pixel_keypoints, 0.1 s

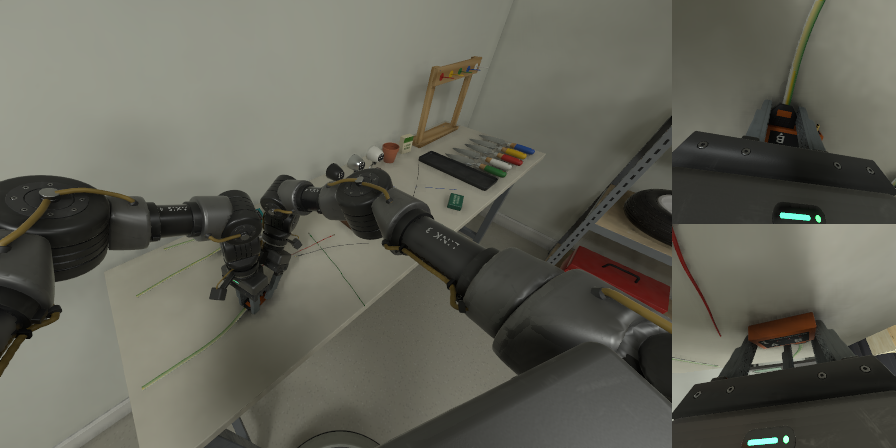R -215 169 686, -37 92 15, 82 40 -41, 79. L -227 209 652, -10 82 57, -84 -37 39, 34. Base. Head -20 43. Camera 1413, 0 -73 -69

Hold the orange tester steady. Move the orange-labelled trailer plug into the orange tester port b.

R434536497407584491429608495 L409567505409609503420622509 B500500500
